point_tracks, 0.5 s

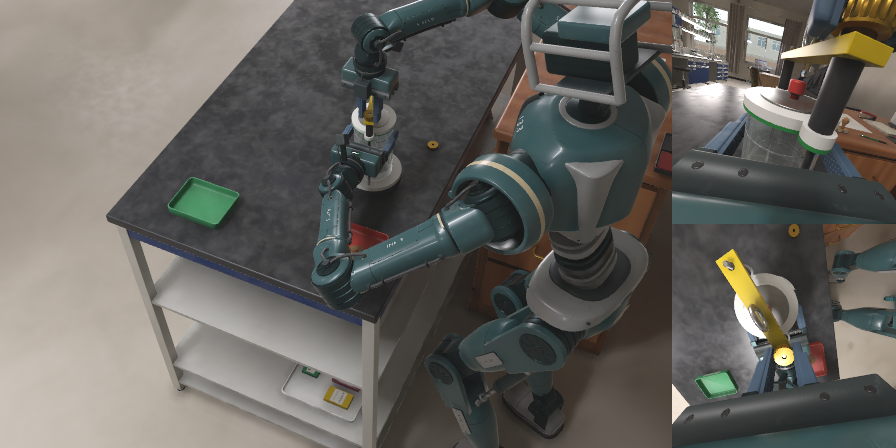R 73 -238 1739, 3 65 76, 89 34 -32, 24. L 88 -216 1855, 42 -71 57, 91 30 -30, 89. Base. Camera 1415, -3 -65 -76
0: (369.0, 68.4, 1.648)
1: (359.6, 109.8, 1.746)
2: (378.1, 115.8, 1.732)
10: (352.0, 163.8, 1.787)
11: (395.4, 135.6, 1.839)
12: (351.8, 122.8, 1.871)
base: (0.000, 0.000, 0.000)

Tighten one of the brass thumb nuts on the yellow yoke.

0: (369.1, 68.4, 1.648)
1: (363.6, 108.5, 1.749)
2: (374.2, 117.2, 1.729)
10: (352.0, 163.8, 1.787)
11: (393.6, 135.3, 1.841)
12: (353.6, 123.6, 1.871)
